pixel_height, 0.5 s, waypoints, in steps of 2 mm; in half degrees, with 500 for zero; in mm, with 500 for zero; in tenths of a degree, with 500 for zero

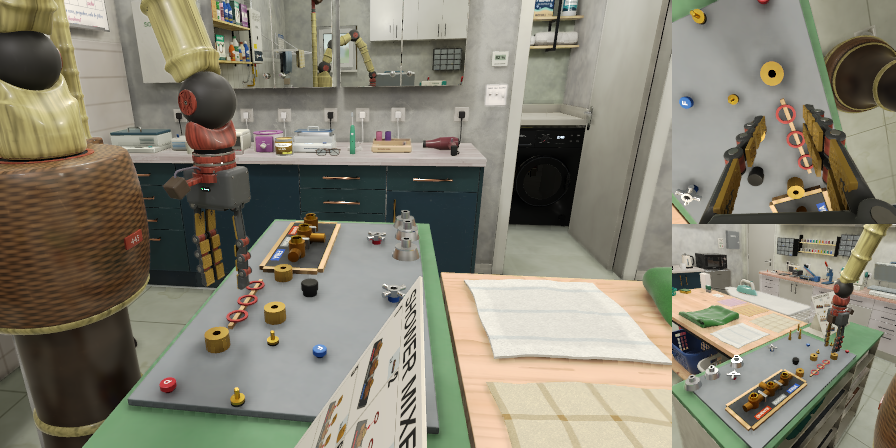R -187 314 659, 1 100 -1, -90 1 44, 50. Base. Camera 1307, -1 33 94, 100 2 0

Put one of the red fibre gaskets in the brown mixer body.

R232281485 B500500500
